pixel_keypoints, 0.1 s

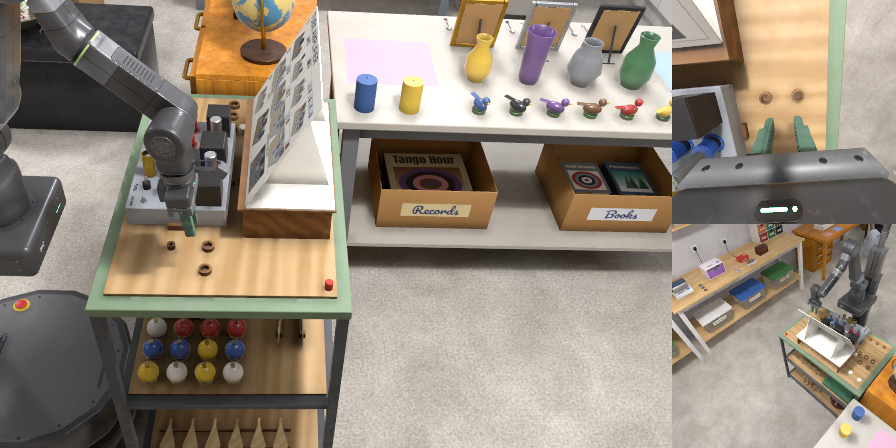R -297 1 1367, 3 72 69, 5 69 -72, 28. Base. Camera 1068, 7 -73 -68

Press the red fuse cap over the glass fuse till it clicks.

R362457488375512488373536488 B500500500
